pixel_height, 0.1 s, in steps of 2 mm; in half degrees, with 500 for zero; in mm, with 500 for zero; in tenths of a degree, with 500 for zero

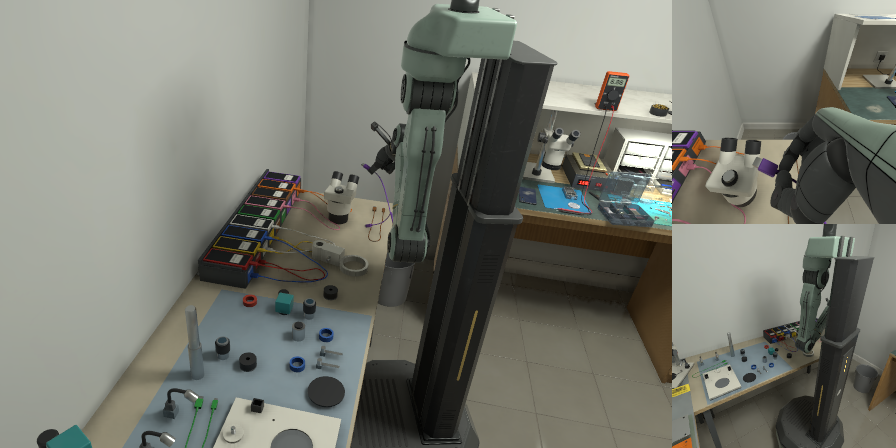R 172 735 1581, -51 84 18, 47 10 88, 0, tips 22 45 129, 25 62 131, 8 53 79, -13 50 70. Base. Camera 1745, 3 52 86, 100 -6 0

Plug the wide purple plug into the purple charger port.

R369162521501485511500t500505497i501495497m500500499r500500500 B500500500
